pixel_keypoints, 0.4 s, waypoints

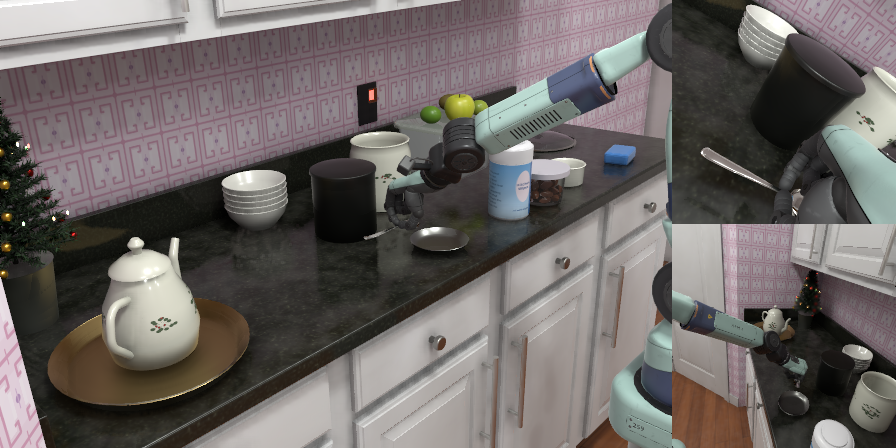R 125 8 1353, -11 91 40, -54 -39 74, 0, tips 17 37 106, 19 52 108, 7 44 65, -10 42 58, -22 41 53. Camera 583, -5 -92 -38

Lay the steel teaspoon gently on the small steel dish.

R608435526600521524592512528t500504498i500497499m500500500r500499500l500500500
